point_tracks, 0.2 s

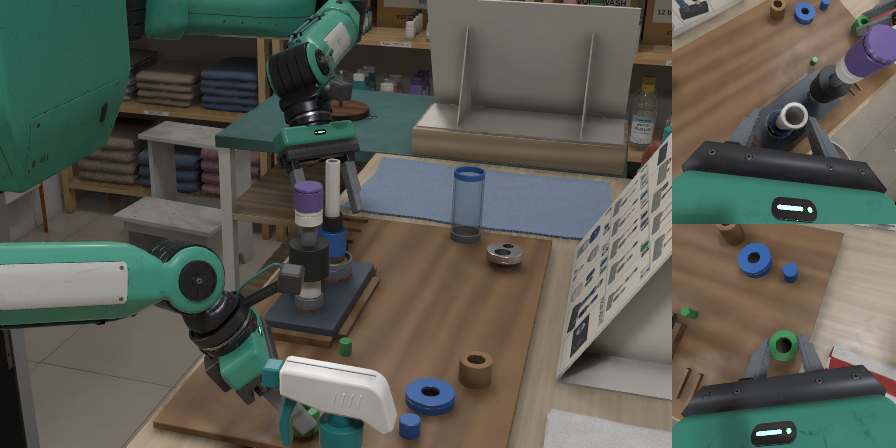R -40 203 1007, 56 72 42, 19 38 -91, 40. L -5 -22 1298, 24 96 -16, -90 16 -41, 66. Base. Camera 619, 1 -92 -39
0: (232.5, 334.4, 0.957)
1: (294.4, 392.3, 1.034)
2: (302.7, 423.0, 0.980)
10: (311.1, 127.9, 1.317)
11: (303.6, 212.2, 1.281)
12: (358.0, 203.0, 1.315)
base: (0.000, 0.000, 0.000)

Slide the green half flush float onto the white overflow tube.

0: (232.5, 296.5, 0.947)
1: (297.6, 367.1, 1.006)
2: (300.4, 376.8, 0.988)
10: (311.3, 103.7, 1.304)
11: (303.7, 188.1, 1.267)
12: (358.7, 179.5, 1.302)
